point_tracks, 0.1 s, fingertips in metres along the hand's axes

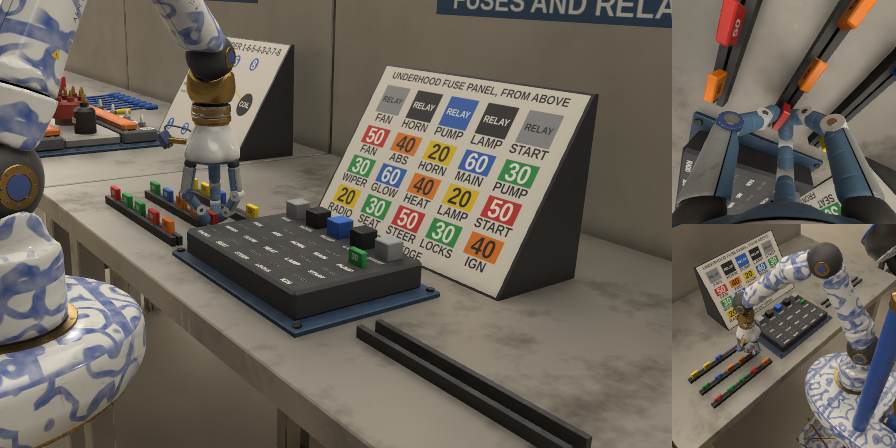R -197 -14 1208, -3 96 29, 80 -15 58, 4, tips 0 -13 146, 6 6 143, -6 6 143. Base. Camera 1258, 3 -96 -29
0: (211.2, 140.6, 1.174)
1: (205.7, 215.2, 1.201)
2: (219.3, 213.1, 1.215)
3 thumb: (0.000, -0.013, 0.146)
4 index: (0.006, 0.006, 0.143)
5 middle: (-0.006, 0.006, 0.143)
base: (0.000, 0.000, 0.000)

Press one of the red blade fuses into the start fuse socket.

0: (211.1, 138.5, 1.173)
1: (206.9, 213.1, 1.202)
2: (218.1, 211.3, 1.213)
3 thumb: (0.000, 0.003, 0.137)
4 index: (-0.005, -0.005, 0.135)
5 middle: (0.006, -0.004, 0.134)
